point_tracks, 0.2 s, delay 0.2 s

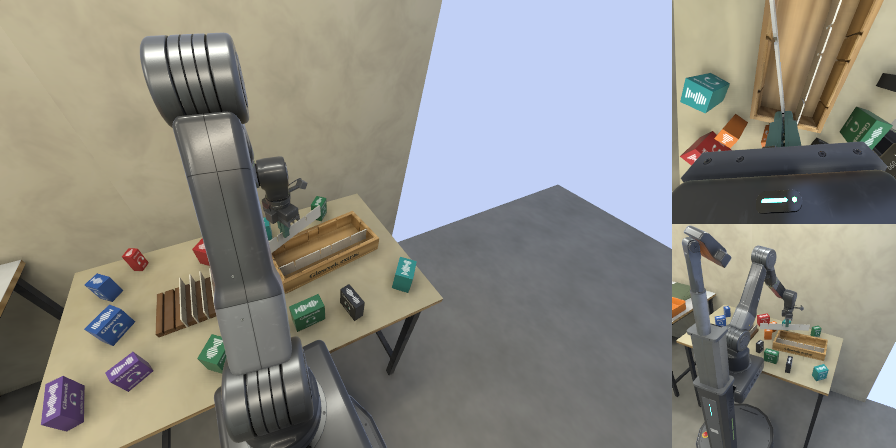R -163 27 852, 0 72 69, 77 45 -46, 2. Base. Camera 769, 0 -72 -70
0: (278.3, 202.3, 0.769)
1: (281.5, 230.0, 0.857)
2: (286.1, 233.2, 0.847)
base: (0.000, 0.000, 0.000)

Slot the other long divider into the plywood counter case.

0: (313.3, 195.2, 0.814)
1: (313.8, 221.8, 0.903)
2: (316.8, 225.3, 0.891)
